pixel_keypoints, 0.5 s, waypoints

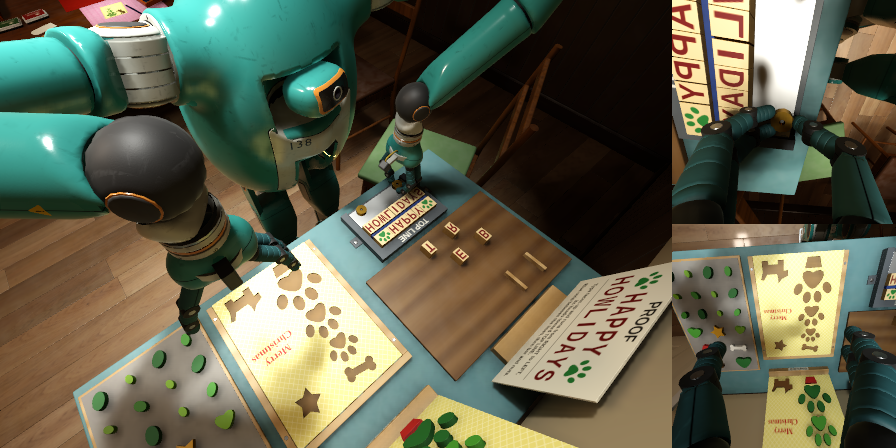R -123 86 421, 3 53 85, 78 -54 31, 126, tips 0 -75 146, 12 74 147, -12 74 147. L 154 -105 803, 2 53 85, -70 -60 39, 17, tips 0 17 145, 12 -18 146, -12 -16 147. Base. Camera 664, -3 -53 -85

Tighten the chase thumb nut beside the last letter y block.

R374532499 L567384499561431498559441502t500491497i500507498m500506498 B500500500
